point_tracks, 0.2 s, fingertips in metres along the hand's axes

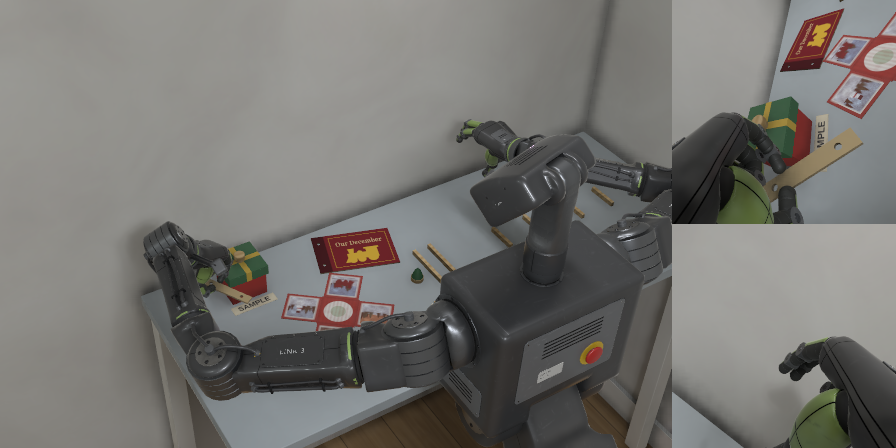R 306 -153 2135, -20 29 93, -52 -84 15, 78, tips 15 0 125, 24 93 126, 7 94 125, -10 40 66, -22 39 60. L -240 127 1940, 0 75 66, -50 58 -65, 6, tips 18 -32 107, 18 -60 108, 6 -45 62, -10 -43 56, -22 -41 51. Base. Camera 2250, 0 -77 -64
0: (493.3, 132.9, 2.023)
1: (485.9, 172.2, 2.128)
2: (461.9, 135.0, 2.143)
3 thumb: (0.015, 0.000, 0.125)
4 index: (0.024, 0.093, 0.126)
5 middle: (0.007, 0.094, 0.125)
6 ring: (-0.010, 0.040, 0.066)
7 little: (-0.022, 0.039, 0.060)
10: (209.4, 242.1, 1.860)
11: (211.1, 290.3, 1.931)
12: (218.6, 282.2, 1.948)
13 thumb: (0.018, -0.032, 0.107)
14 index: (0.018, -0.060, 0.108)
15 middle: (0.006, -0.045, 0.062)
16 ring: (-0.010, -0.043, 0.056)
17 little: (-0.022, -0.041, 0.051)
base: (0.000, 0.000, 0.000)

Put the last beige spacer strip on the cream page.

0: (493.2, 133.0, 2.023)
1: (485.8, 172.4, 2.128)
2: (461.7, 134.9, 2.143)
4 index: (0.023, 0.093, 0.126)
5 middle: (0.006, 0.094, 0.125)
7 little: (-0.021, 0.039, 0.060)
10: (234.3, 236.7, 1.859)
11: (236.3, 284.0, 1.932)
12: (242.4, 278.0, 1.944)
13 thumb: (0.018, -0.035, 0.105)
14 index: (0.019, -0.055, 0.106)
17 little: (-0.021, -0.041, 0.051)
